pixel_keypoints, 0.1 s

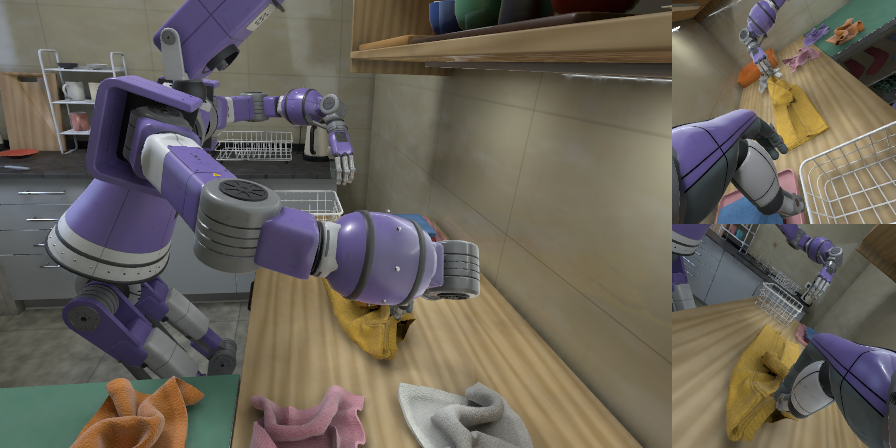R 110 159 718, -8 81 58, -17 -59 79, 0, tips 12 40 124, 18 47 124, 4 49 126, -13 47 122. L 3 -139 1182, -3 92 38, -29 -37 88, 57, tips 15 -11 125, 21 -82 125, 4 -83 125, -12 -83 122. Base. Camera 528, 4 -92 -38

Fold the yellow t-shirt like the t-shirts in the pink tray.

R573588483561660492558647491t506521491i501489496m501492496 L501371500496424503504436496t500500500i500500500m500500500r500500499
